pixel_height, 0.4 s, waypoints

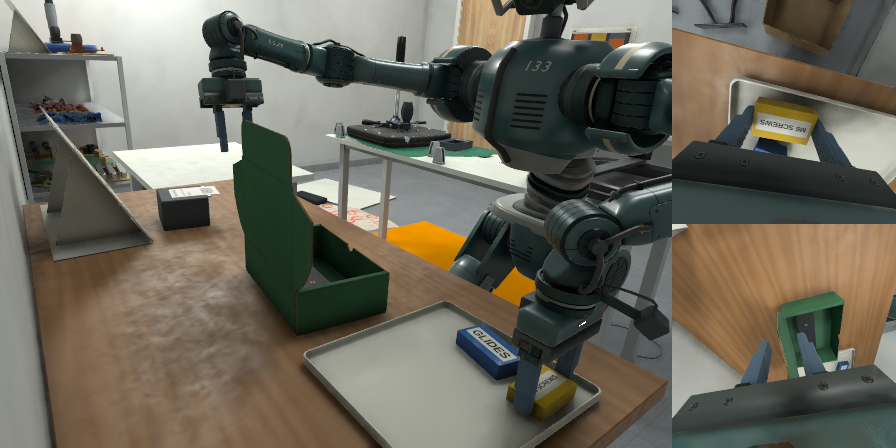R -184 159 865, 12 97 -23, 89 0 46, 37. L 271 376 463, 0 100 1, -82 1 -58, 77. Base. Camera 399, 1 34 94, 100 -3 0

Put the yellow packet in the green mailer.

R236144240 L546373044500500500489 B500500500
